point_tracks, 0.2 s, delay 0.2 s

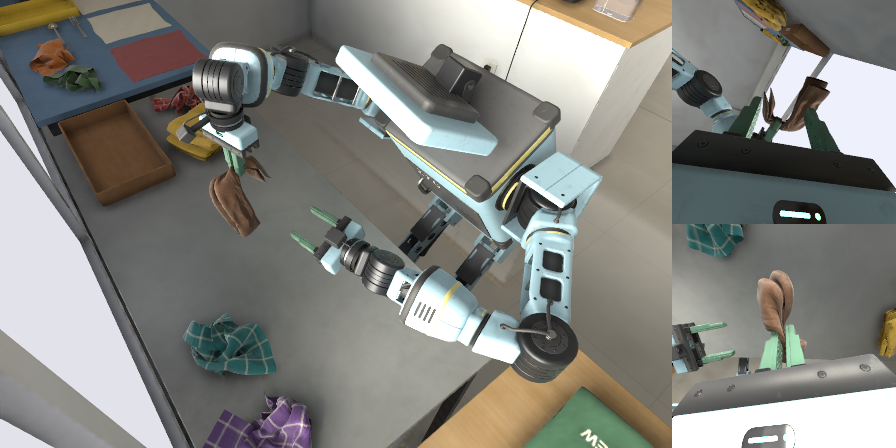R -208 -117 930, -2 64 77, -79 -48 37, 7. L -65 0 971, -76 -46 45, -60 76 -24, 60. Base. Camera 954, 0 -65 -76
0: (226.4, 121.0, 0.837)
1: (240.7, 170.2, 0.925)
2: (231.5, 164.6, 0.935)
10: (347.7, 249.6, 0.917)
11: (294.0, 236.9, 0.962)
12: (316.6, 209.2, 0.981)
base: (0.000, 0.000, 0.000)

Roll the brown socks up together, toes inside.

0: (226.4, 120.9, 0.837)
1: (240.7, 170.1, 0.925)
2: (231.5, 164.5, 0.935)
10: (346.2, 250.1, 0.919)
11: (292.2, 238.6, 0.962)
12: (312.7, 208.4, 0.973)
